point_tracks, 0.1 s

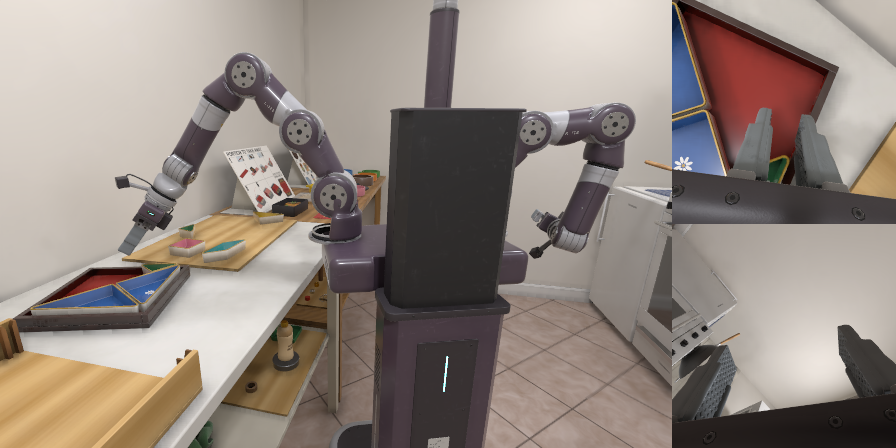R 660 -4 1088, 37 -17 91, -82 -52 23, 94. L -497 54 851, -57 82 0, -34 -23 91, 25. Base. Camera 382, 0 -96 -27
0: (559.4, 229.1, 0.978)
1: (569.3, 231.6, 1.075)
2: (533.4, 212.2, 1.101)
10: (155.4, 204.1, 0.851)
11: (128.7, 242.9, 0.871)
12: (125.1, 248.3, 0.830)
base: (0.000, 0.000, 0.000)

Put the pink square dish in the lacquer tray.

0: (559.4, 229.1, 0.978)
1: (569.3, 231.6, 1.075)
2: (533.4, 212.1, 1.101)
10: (164.3, 200.9, 0.871)
11: (143.4, 238.1, 0.907)
12: (137.6, 244.0, 0.866)
